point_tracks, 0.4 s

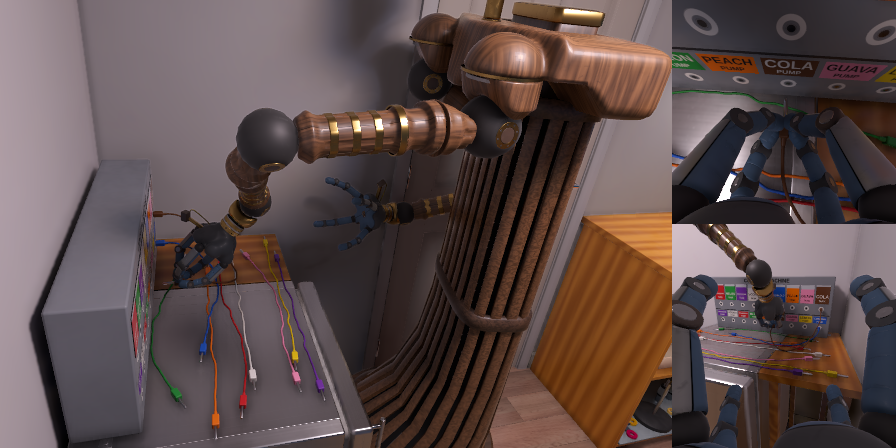R 1 -33 1510, -82 1 -57, -54 31 78, 195, tips 0 -110 179, 109 0 179, 0 109 179, -109 0 179. L -405 140 1262, -71 70 9, -68 -71 18, 8, tips 0 12 176, 11 0 175, 5 -16 178, -16 5 178. Base. Camera 810, 10 -89 -45
0: (365.4, 212.5, 1.579)
1: (355.2, 200.6, 1.426)
2: (317.7, 222.9, 1.594)
3: (0.000, -0.110, 0.179)
4: (0.109, 0.000, 0.179)
5: (0.000, 0.109, 0.179)
6: (-0.109, 0.000, 0.179)
10: (211.5, 244.4, 1.252)
11: (176.9, 272.6, 1.265)
12: (183.5, 280.4, 1.260)
13: (0.000, 0.012, 0.176)
14: (0.011, 0.000, 0.175)
15: (0.005, -0.016, 0.178)
16: (-0.016, 0.005, 0.178)
base: (0.000, 0.000, 0.000)

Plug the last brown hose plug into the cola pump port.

0: (365.4, 212.5, 1.579)
1: (355.2, 200.5, 1.426)
2: (317.7, 222.9, 1.594)
10: (209.8, 245.4, 1.248)
11: (176.1, 274.1, 1.263)
12: (180.6, 279.7, 1.259)
13: (0.000, 0.009, 0.175)
14: (0.006, 0.000, 0.173)
15: (0.000, -0.005, 0.173)
16: (-0.006, 0.000, 0.173)
